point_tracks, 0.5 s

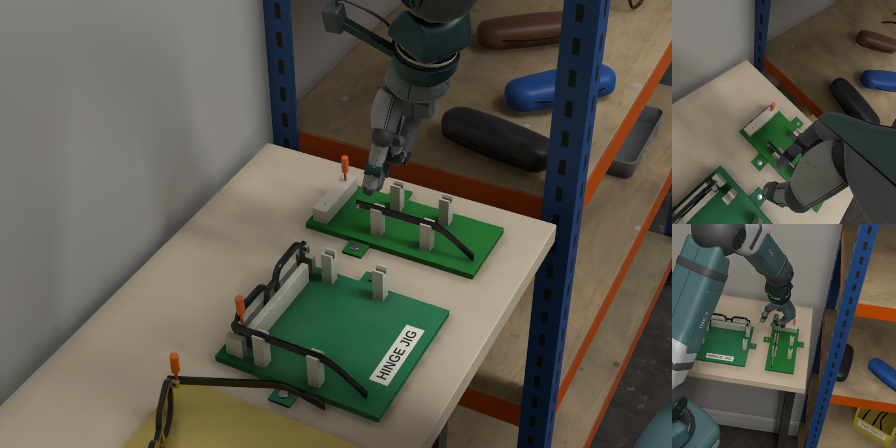R 41 -46 1147, -32 92 21, 25 -13 96, 10, tips 15 29 124, 16 64 125, 6 44 74. Camera 775, -3 -79 -62
0: (414.3, 66.9, 1.122)
1: (371.4, 179.8, 1.132)
2: (377.9, 177.2, 1.161)
3: (0.015, 0.029, 0.124)
4: (0.016, 0.064, 0.125)
5: (0.006, 0.044, 0.074)

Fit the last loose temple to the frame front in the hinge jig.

0: (444.9, 77.5, 1.152)
1: (388.5, 180.8, 1.164)
2: (401.2, 182.2, 1.191)
4: (0.015, 0.065, 0.125)
